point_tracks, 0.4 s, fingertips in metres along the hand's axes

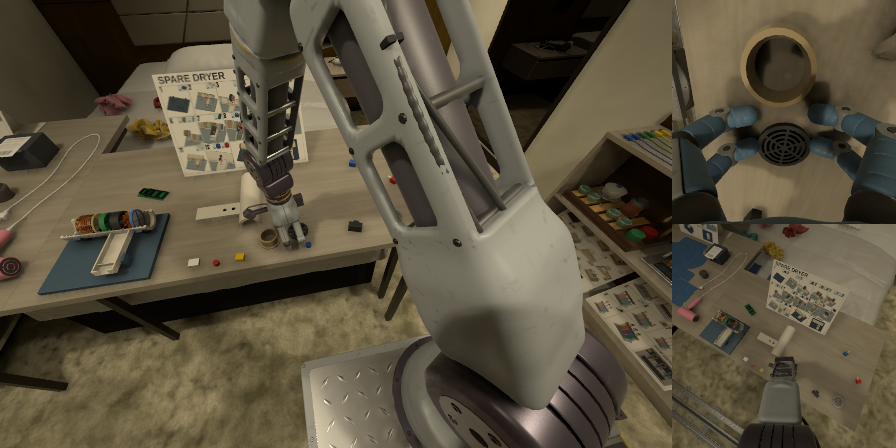R -127 29 698, 3 62 79, -39 -72 58, 43, tips 19 -30 130, 18 29 130, -18 33 132, -18 -33 131. Base. Camera 559, 0 -63 -78
0: (280.7, 204.2, 0.603)
1: (292.8, 241.8, 0.679)
2: (286.4, 225.0, 0.716)
3 thumb: (0.019, -0.030, 0.130)
4 index: (0.018, 0.029, 0.130)
5 middle: (-0.018, 0.033, 0.132)
6 ring: (-0.018, -0.033, 0.131)
base: (0.000, 0.000, 0.000)

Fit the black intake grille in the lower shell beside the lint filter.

0: (280.6, 203.7, 0.602)
1: (292.1, 239.9, 0.681)
2: (286.8, 226.1, 0.711)
3 thumb: (0.019, -0.024, 0.129)
4 index: (0.018, 0.023, 0.129)
5 middle: (-0.018, 0.027, 0.130)
6 ring: (-0.018, -0.027, 0.130)
